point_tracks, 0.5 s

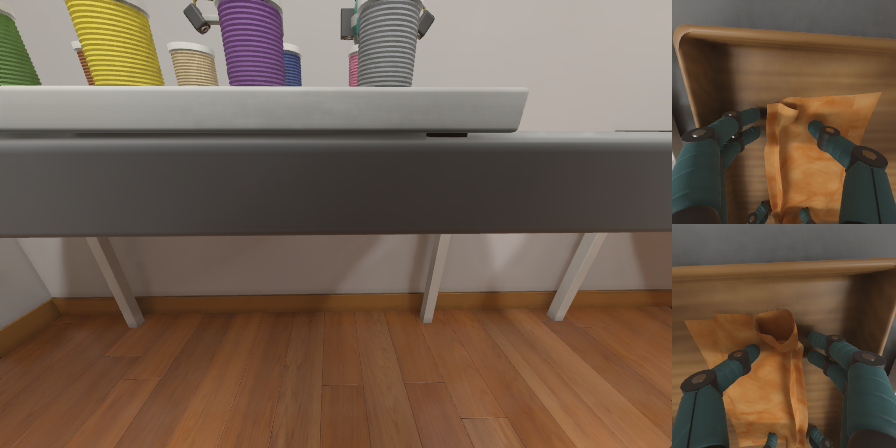R 53 -174 362, 0 93 38, 3 38 -93, 53, tips 0 -36 146, 12 34 147, -12 34 147. L -115 -169 349, 0 92 38, -3 -38 92, 53, tips 0 36 145, 12 -34 147, -12 -34 147. Base. Head 0 23. Camera 3, 0 -92 -39
0: (372.2, 21.2, 0.316)
1: (364.2, 116.7, 0.395)
2: (371.9, 113.7, 0.328)
3: (0.000, -0.036, 0.146)
4: (0.012, 0.034, 0.147)
5: (-0.012, 0.034, 0.147)
10: (249.8, 16.3, 0.303)
11: (267.1, 115.9, 0.383)
12: (254.2, 112.8, 0.316)
13: (0.000, 0.036, 0.145)
14: (0.012, -0.034, 0.147)
15: (-0.012, -0.034, 0.147)
base: (0.000, 0.000, 0.000)
head: (0.002, 0.400)

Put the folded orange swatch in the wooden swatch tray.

0: (371.1, 26.5, 0.326)
1: (362.0, 119.2, 0.422)
2: (373.3, 115.0, 0.320)
3: (0.000, -0.059, 0.144)
4: (0.012, 0.047, 0.147)
5: (-0.012, 0.047, 0.147)
10: (251.9, 20.4, 0.311)
11: (269.8, 117.7, 0.399)
12: (253.8, 113.9, 0.313)
13: (0.000, 0.048, 0.145)
14: (0.012, -0.040, 0.147)
15: (-0.012, -0.040, 0.147)
